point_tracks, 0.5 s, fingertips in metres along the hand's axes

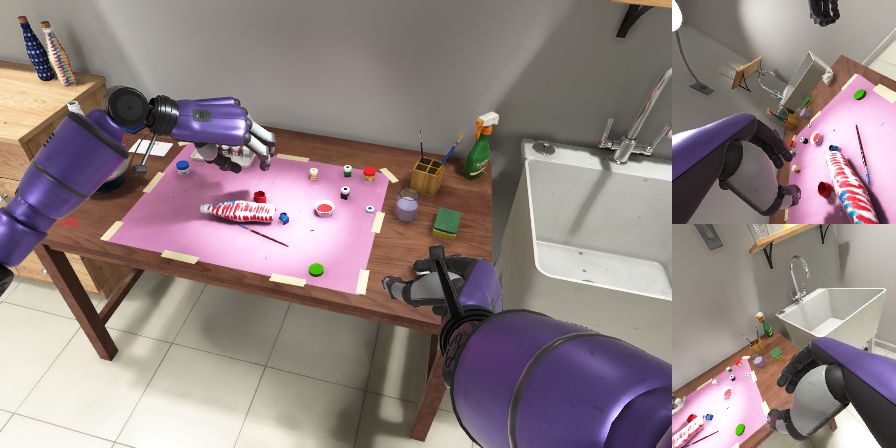R 138 100 855, -53 -2 84, 83 -22 52, 51, tips 26 43 217, 37 121 219, 7 121 220, -22 121 213, -48 125 191. L -233 -163 1222, 25 35 90, -96 23 17, 51, tips 26 -43 218, 42 -121 220, 11 -121 219, -17 -70 115, -37 -68 104. Camera 1614, 3 -72 -69
0: (457.4, 285.2, 0.754)
1: (394.1, 281.9, 0.837)
2: (422.5, 271.2, 0.874)
3 thumb: (0.026, 0.043, 0.217)
4 index: (0.037, 0.121, 0.219)
5 middle: (0.007, 0.121, 0.220)
6 ring: (-0.022, 0.121, 0.213)
7 little: (-0.048, 0.125, 0.191)
10: (226.9, 138.8, 1.113)
11: (235.2, 165.3, 1.228)
12: (260.0, 158.5, 1.216)
13 thumb: (0.026, -0.043, 0.218)
14 index: (0.042, -0.121, 0.220)
15 middle: (0.011, -0.121, 0.219)
16 ring: (-0.017, -0.070, 0.115)
17 little: (-0.037, -0.068, 0.104)

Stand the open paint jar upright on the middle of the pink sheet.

done
